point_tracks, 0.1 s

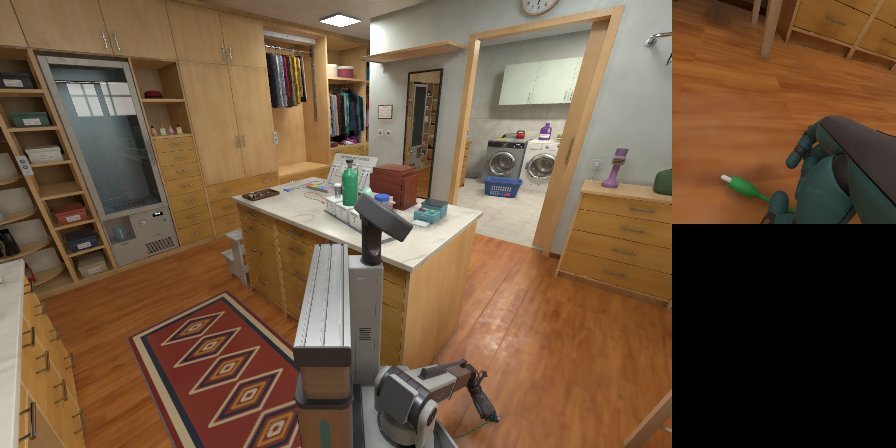R 757 944 1358, 34 84 43, 22 37 -90, 11, tips 17 27 104, 18 70 105, 6 36 87, -9 32 79, -18 32 70. Base. Camera 1475, -3 -92 -39
0: (485.5, 400.1, 1.307)
1: (485.9, 410.6, 1.372)
2: (490.4, 416.9, 1.344)
3: (0.017, 0.027, 0.104)
4: (0.018, 0.070, 0.105)
5: (0.006, 0.036, 0.087)
6: (-0.009, 0.032, 0.079)
7: (-0.018, 0.032, 0.070)
base: (0.000, 0.000, 0.000)

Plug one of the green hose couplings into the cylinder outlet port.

0: (488.0, 401.6, 1.314)
1: (488.1, 412.1, 1.380)
2: (492.6, 418.3, 1.352)
4: (0.017, 0.070, 0.105)
5: (0.006, 0.036, 0.086)
6: (-0.008, 0.031, 0.077)
7: (-0.018, 0.032, 0.071)
